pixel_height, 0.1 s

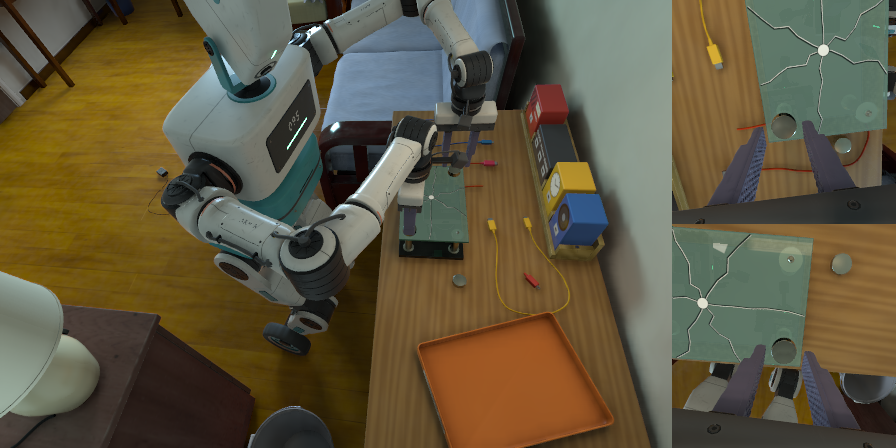R 84 727 511, 0 100 0, -20 0 -98, 44. L 220 727 688, 1 100 0, -99 0 12, 44. Base. Camera 861, -10 81 58, 99 12 0

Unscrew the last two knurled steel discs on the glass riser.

R409220134500500500500 L455160134500500500500 B500500500
